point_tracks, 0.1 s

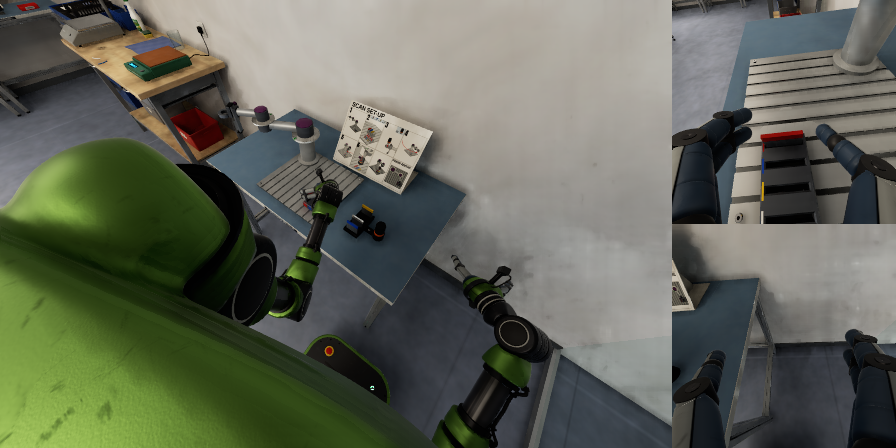R 422 143 658, 49 -23 84, 80 49 -33, 126, tips 0 -75 146, 12 74 147, -12 74 147. L -107 -153 971, -62 -13 78, 73 -47 50, 70, tips 0 44 145, 12 -43 146, -12 -43 147. Base. Camera 1628, 0 -56 -83
0: (481.3, 291.4, 0.557)
1: (454.3, 258.1, 0.682)
2: (505.0, 286.2, 0.634)
3: (0.000, -0.075, 0.146)
4: (0.012, 0.074, 0.147)
5: (-0.012, 0.074, 0.147)
10: (326.4, 188.1, 0.877)
11: (318.2, 183.8, 0.993)
12: (301.9, 191.9, 0.948)
13: (0.000, 0.044, 0.145)
14: (0.012, -0.043, 0.146)
15: (-0.012, -0.043, 0.147)
base: (0.000, 0.000, 0.000)

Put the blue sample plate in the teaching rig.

0: (481.4, 291.5, 0.556)
1: (454.4, 258.2, 0.682)
2: (505.1, 286.3, 0.633)
10: (328.8, 193.7, 0.850)
11: (325.0, 187.8, 0.970)
12: (306.1, 193.3, 0.933)
13: (0.000, 0.045, 0.145)
14: (0.012, -0.042, 0.146)
15: (-0.012, -0.043, 0.146)
